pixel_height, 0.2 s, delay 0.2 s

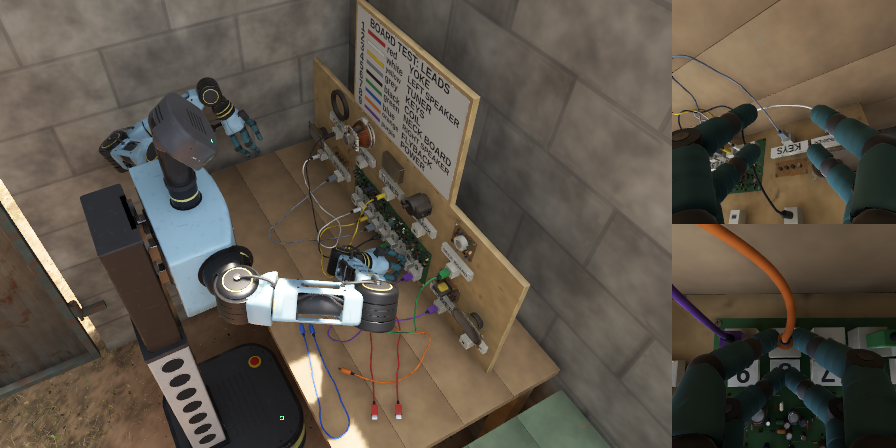R 176 1240 946, 74 55 40, -47 0 88, 6, tips 18 -10 130, 19 12 130, -19 6 130, -19 -4 130. L -262 1121 1326, 48 88 -2, 3 0 100, 40, tips 18 28 131, 19 -28 131, -19 -28 131, -19 28 131. Base. Camera 1318, 0 75 66, 100 0 0

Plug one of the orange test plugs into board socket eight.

R402261079500500500494t500524486i500462473m500465472r500536471 L252144198500500500501i500500500m500500500r500500500 B500500500
